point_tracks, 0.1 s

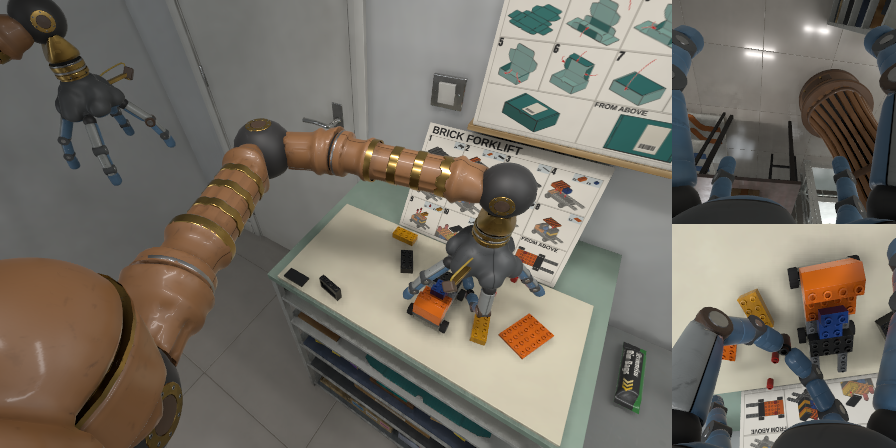R 279 146 707, 9 70 71, 4 -72 70, 11, tips 0 -15 163, 126 0 172, 0 16 163, -135 0 167. L -511 -173 811, 9 70 71, 95 -26 14, 195, tips 0 110 179, 110 0 179, 0 -110 179, -110 0 179. Base. Camera 748, -9 -69 -71
0: (481.1, 257.0, 0.622)
1: (470.4, 299.4, 0.697)
2: (466.9, 286.7, 0.718)
3: (0.000, -0.015, 0.163)
4: (0.126, 0.000, 0.172)
5: (0.000, 0.016, 0.163)
6: (-0.135, 0.000, 0.167)
10: (91.4, 103.1, 0.726)
11: (167.5, 140.4, 0.826)
12: (73.6, 161.4, 0.796)
13: (0.000, 0.110, 0.179)
14: (0.110, 0.000, 0.179)
15: (0.000, -0.110, 0.179)
16: (-0.110, 0.000, 0.179)
base: (0.000, 0.000, 0.000)

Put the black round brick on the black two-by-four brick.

0: (464.1, 242.1, 0.651)
1: (455.1, 281.9, 0.730)
2: (452.5, 274.3, 0.744)
3: (0.000, -0.012, 0.161)
4: (0.127, 0.000, 0.171)
5: (0.000, 0.011, 0.161)
6: (-0.136, 0.000, 0.166)
10: (91.4, 103.3, 0.726)
11: (167.5, 140.6, 0.826)
12: (73.6, 161.5, 0.796)
